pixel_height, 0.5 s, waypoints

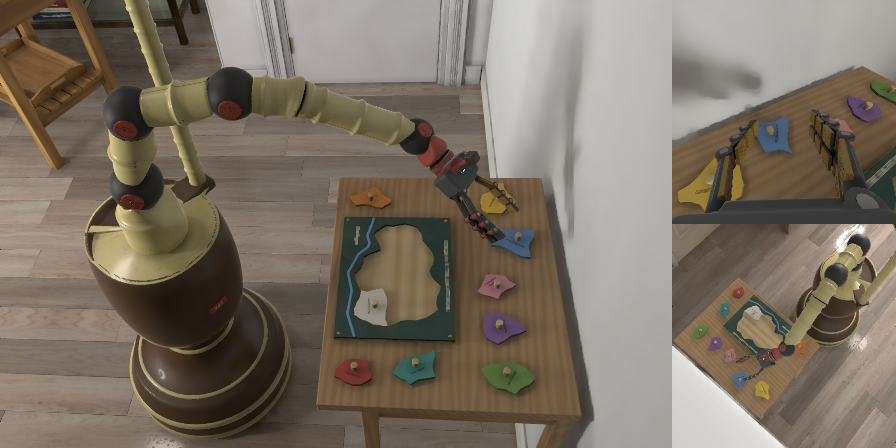R 291 1150 938, 68 57 -46, -55 -1 -84, 82. Camera 1239, -6 77 64, 100 8 0

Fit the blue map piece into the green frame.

R514217075500491499500
